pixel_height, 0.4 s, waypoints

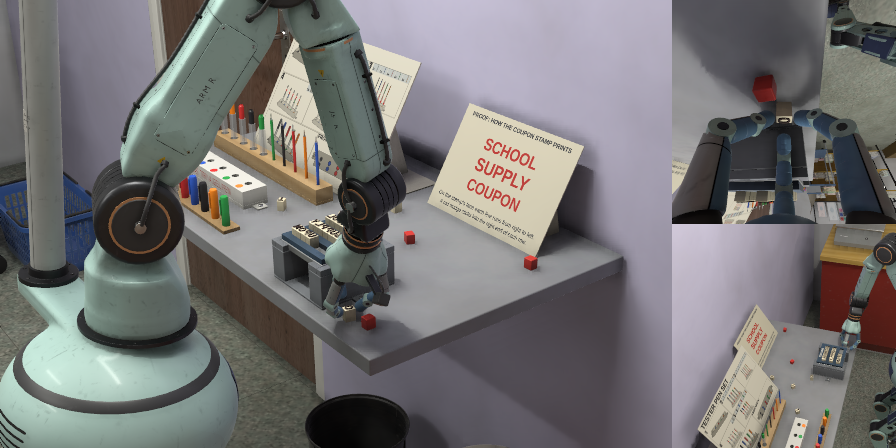R -13 838 1481, -17 91 37, -98 -21 7, 26, tips 0 -21 146, 18 11 147, -18 10 146. Base. Camera 868, -2 43 90, 100 4 0

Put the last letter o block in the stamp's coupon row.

R346301030500500500486t500506498i492494496m508496497 B500500500
